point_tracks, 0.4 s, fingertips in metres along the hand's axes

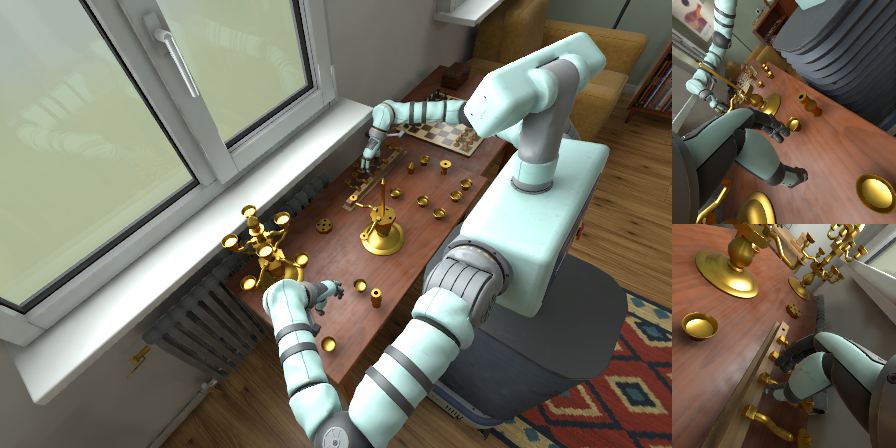R 136 -210 1209, 14 62 77, -73 59 -34, 26, tips 12 19 105, 20 58 106, 5 59 105. L -15 208 842, 12 61 78, -65 65 -41, 48, tips 12 -9 104, 20 -70 105, 6 -69 105. Base. Camera 909, -11 -61 -79
0: (369.1, 141.2, 1.117)
1: (375.3, 164.0, 1.217)
2: (366.8, 170.6, 1.201)
3 thumb: (0.012, 0.019, 0.105)
4 index: (0.020, 0.058, 0.106)
5 middle: (0.005, 0.059, 0.105)
10: (322.4, 281.0, 0.748)
11: (320.5, 312.3, 0.828)
12: (337.4, 293.0, 0.856)
13 thumb: (0.012, -0.009, 0.104)
14 index: (0.020, -0.070, 0.105)
15 middle: (0.006, -0.069, 0.105)
base: (0.000, 0.000, 0.000)

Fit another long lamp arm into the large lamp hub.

0: (369.3, 145.7, 1.128)
1: (375.2, 167.7, 1.229)
2: (366.8, 174.2, 1.213)
10: (322.4, 281.0, 0.748)
11: (320.5, 312.2, 0.828)
12: (337.4, 292.9, 0.856)
14 index: (0.020, -0.069, 0.105)
